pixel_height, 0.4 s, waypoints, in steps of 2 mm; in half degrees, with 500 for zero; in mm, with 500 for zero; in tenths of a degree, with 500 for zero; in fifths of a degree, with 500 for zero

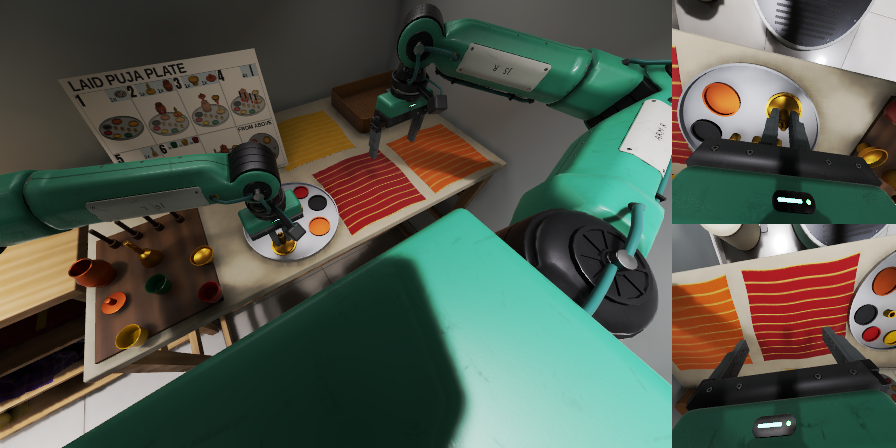R 139 353 460, 0 100 0, -85 0 -53, 110. L -126 457 255, 0 100 0, -85 0 -52, 15. Base. Head -32 57. Camera 1260, 0 84 54, 100 0 0

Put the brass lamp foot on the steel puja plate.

R392143453 L282239397499499500485 B500500500
